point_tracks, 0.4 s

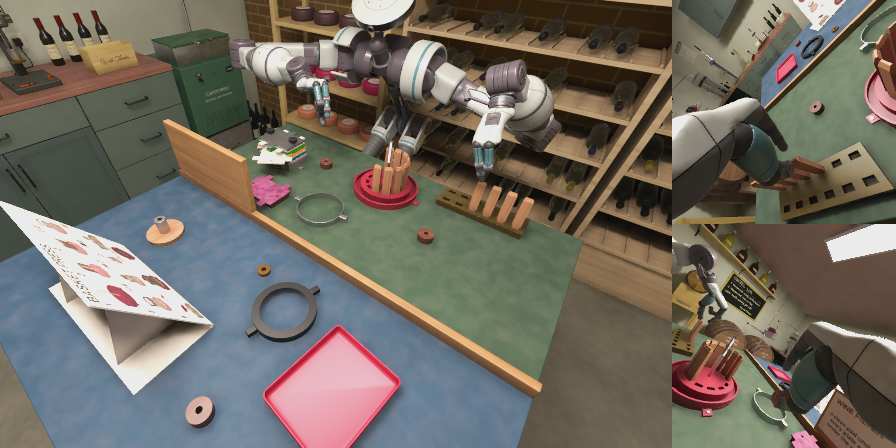R -38 -358 1082, 22 97 -2, 23 -7 -97, 24, tips 21 27 153, 22 89 154, 8 54 93. L 420 -147 914, 18 84 50, 52 -52 68, 9, tips 21 -37 153, 23 -78 155, 8 -54 93. Base. Camera 660, 1 -74 -67
0: (315.8, 81.7, 1.084)
1: (322.4, 118.8, 1.103)
2: (325.0, 113.7, 1.061)
3: (0.021, 0.027, 0.153)
4: (0.022, 0.089, 0.154)
5: (0.008, 0.054, 0.093)
10: (485.6, 129.0, 0.853)
11: (484.3, 169.0, 0.924)
12: (482.2, 173.1, 0.904)
13: (0.021, -0.037, 0.153)
14: (0.023, -0.078, 0.155)
15: (0.008, -0.054, 0.093)
base: (0.000, 0.000, 0.000)

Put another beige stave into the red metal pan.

0: (315.6, 81.7, 1.085)
1: (322.3, 118.8, 1.103)
2: (324.8, 113.7, 1.061)
3: (0.022, 0.027, 0.153)
4: (0.022, 0.089, 0.155)
10: (487.1, 129.8, 0.852)
11: (486.2, 170.0, 0.921)
12: (484.1, 174.0, 0.902)
13: (0.021, -0.038, 0.153)
